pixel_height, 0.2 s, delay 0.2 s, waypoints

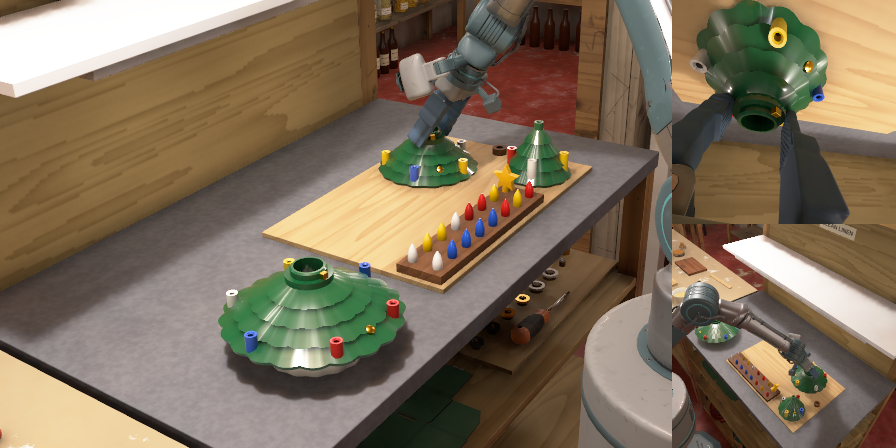R 110 608 1542, -49 84 23, -60 -13 -79, 60. Camera 690, -3 45 89, 100 6 0

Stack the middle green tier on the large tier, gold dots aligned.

R414119121498500500491
